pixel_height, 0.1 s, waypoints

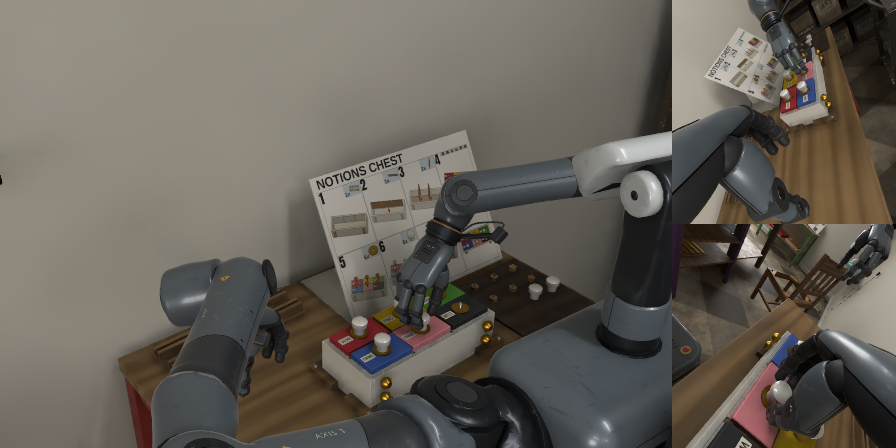R 154 818 1094, -1 100 1, -70 0 -71, 29, tips 17 24 123, 26 69 125, 6 70 125, -13 40 66. L -112 727 845, 0 100 1, -43 0 -90, 66, tips 17 -6 124, 27 -88 125, 6 -88 125, -13 -40 67. Base. Camera 936, 0 50 87, 100 0 0

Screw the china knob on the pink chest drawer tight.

R422314118500448499499t500500500i500500500r500500499 L258367209500500500501t500500500i501499500r500500500 B500500500
